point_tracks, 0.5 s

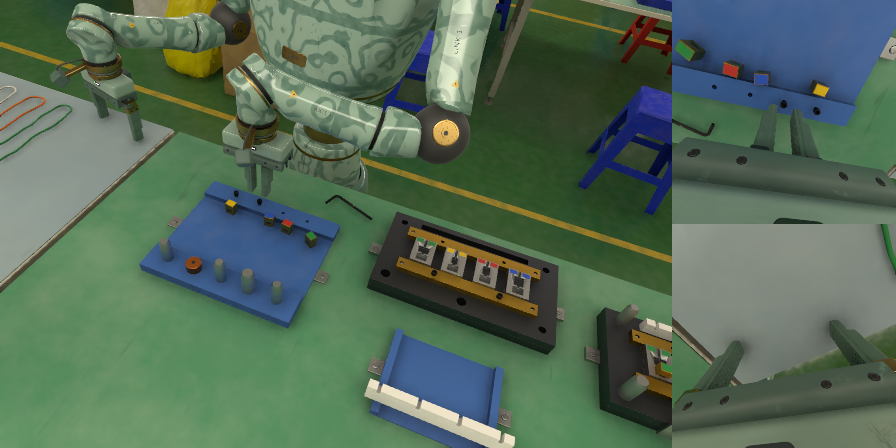R -476 -222 1007, -11 68 73, -80 -49 35, 110. L -143 -70 847, -11 68 73, -93 -32 17, 18. Base. Camera 644, 11 -68 -73
0: (104.8, 72.0, 0.920)
1: (138.1, 134.7, 0.985)
2: (100.8, 110.0, 1.030)
10: (256.9, 132.1, 0.760)
11: (248.9, 182.2, 0.851)
12: (267.4, 188.6, 0.844)
base: (0.000, 0.000, 0.000)

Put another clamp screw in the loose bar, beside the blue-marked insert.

0: (104.9, 72.0, 0.920)
1: (138.1, 134.7, 0.985)
2: (100.9, 110.0, 1.030)
10: (257.5, 144.9, 0.780)
11: (249.1, 192.4, 0.870)
12: (268.2, 199.0, 0.863)
